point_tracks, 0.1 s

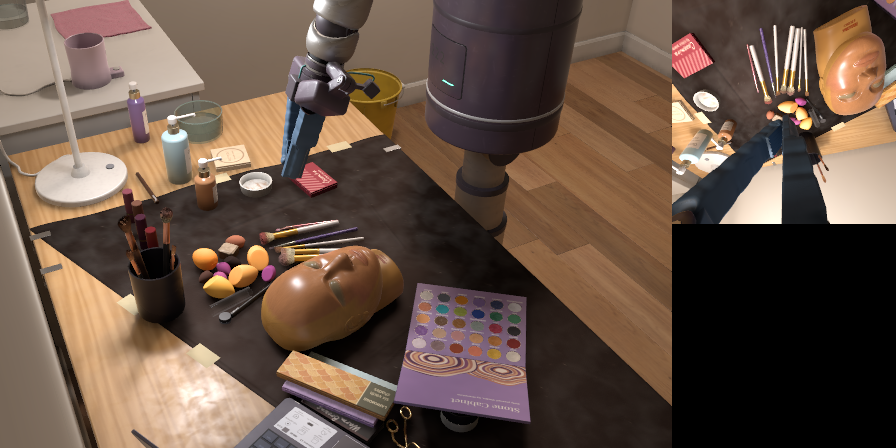R -77 -95 1384, -29 82 49, 36 57 -74, 0. Camera 957, 0 -79 -61
0: (309.8, 107.1, 1.325)
1: (289.1, 165.6, 1.391)
2: (292.7, 171.5, 1.377)

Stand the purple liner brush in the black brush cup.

0: (304.3, 130.7, 1.370)
1: (279.7, 185.4, 1.432)
2: (283.0, 191.5, 1.417)
